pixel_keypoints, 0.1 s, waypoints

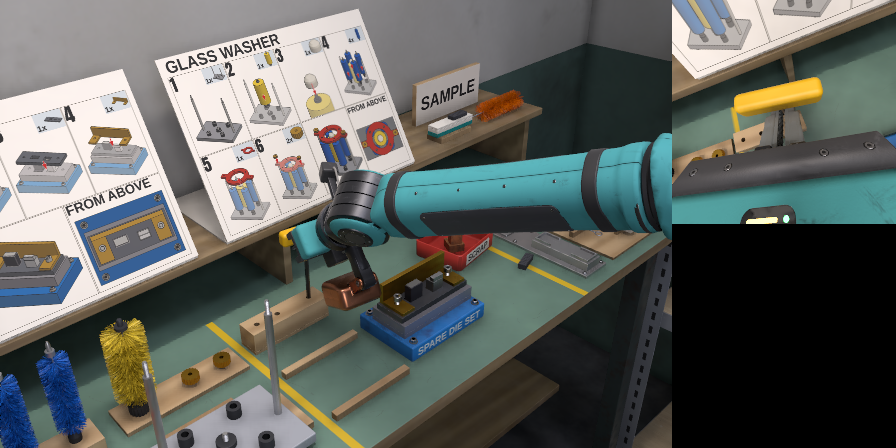R -44 41 1158, -37 27 89, 85 -29 44, 5. Camera 749, -4 -87 -50

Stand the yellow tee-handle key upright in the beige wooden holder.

R499513503465546503477540501
